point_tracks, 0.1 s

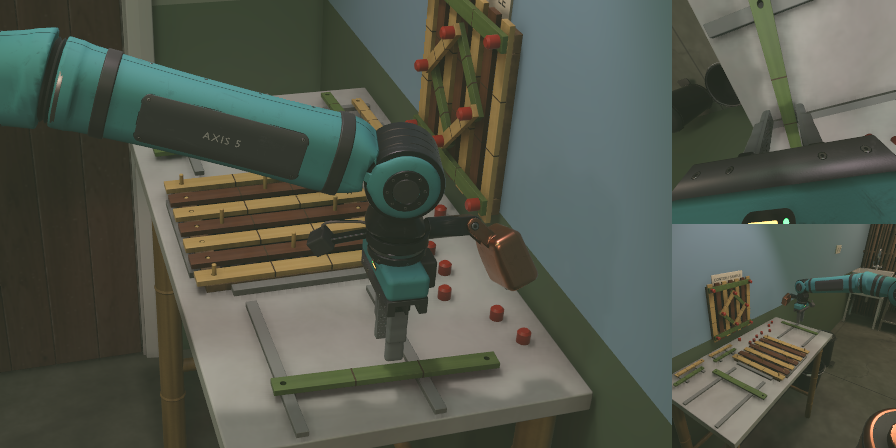R 62 134 1306, -4 85 52, -23 -51 83, 33. Camera 853, 4 -85 -52
0: (394.8, 251.5, 1.244)
1: (394.1, 351.8, 1.284)
2: (381.7, 324.7, 1.328)

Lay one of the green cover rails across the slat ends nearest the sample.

0: (393.8, 265.8, 1.254)
1: (393.1, 364.8, 1.295)
2: (380.9, 337.5, 1.338)
